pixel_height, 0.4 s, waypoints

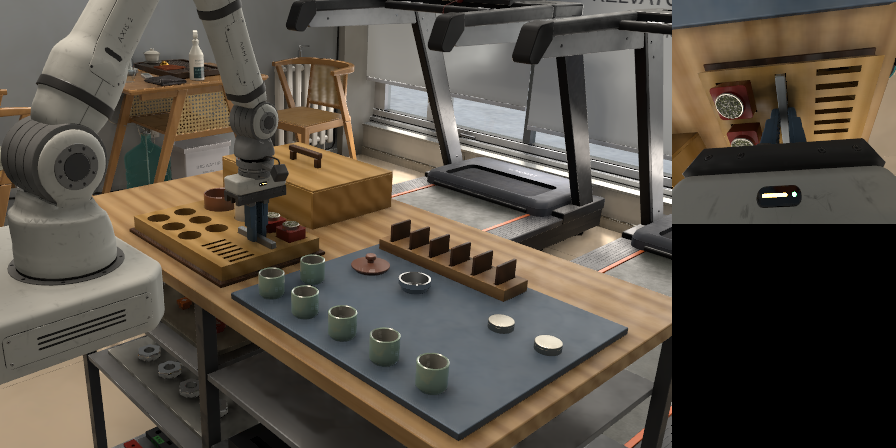R -142 505 1277, 0 100 0, -75 0 -66, 11. Base. Camera 554, 1 35 94, 100 -2 0

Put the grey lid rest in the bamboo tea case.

R256233048500500500515
